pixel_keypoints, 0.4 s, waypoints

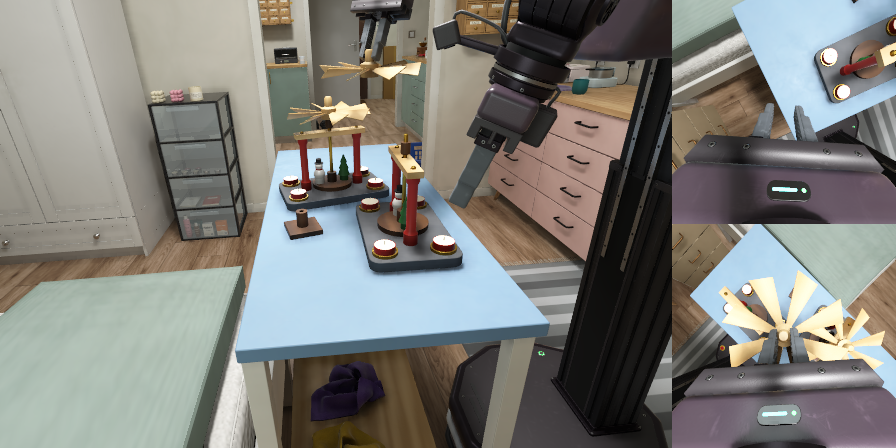R 67 -333 761, -23 97 8, -81 -23 54, 17. L 150 -40 455, -26 79 55, 44 -42 80, 29. Base. Camera 1193, -4 -90 -44

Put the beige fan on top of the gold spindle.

R567149389566250387549250375 L679298499 B500500500
